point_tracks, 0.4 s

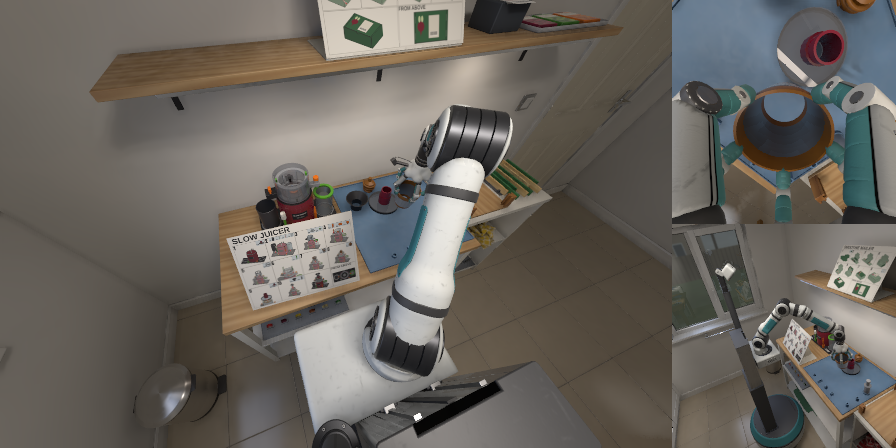R 306 -146 932, -4 51 86, 96 -22 18, 97, tips 0 -57 146, 54 -19 146, 34 45 146, -34 45 146, -53 -18 146. Base. Head -20 52. Camera 857, 0 -61 -79
0: (418.9, 166.8, 0.830)
1: (395.7, 190.7, 0.922)
2: (421.0, 185.1, 0.943)
3: (0.000, -0.057, 0.146)
4: (0.054, -0.019, 0.146)
5: (0.034, 0.045, 0.146)
6: (-0.034, 0.045, 0.146)
7: (-0.053, -0.018, 0.146)
base: (0.000, 0.000, 0.000)
head: (-0.349, 0.907)

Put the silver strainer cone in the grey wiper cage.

0: (398.6, 158.1, 0.785)
1: (376.9, 181.7, 0.882)
2: (400.6, 177.7, 0.900)
3: (0.000, -0.035, 0.142)
4: (0.017, -0.006, 0.135)
5: (0.011, 0.015, 0.136)
6: (-0.010, 0.015, 0.136)
7: (-0.017, -0.005, 0.135)
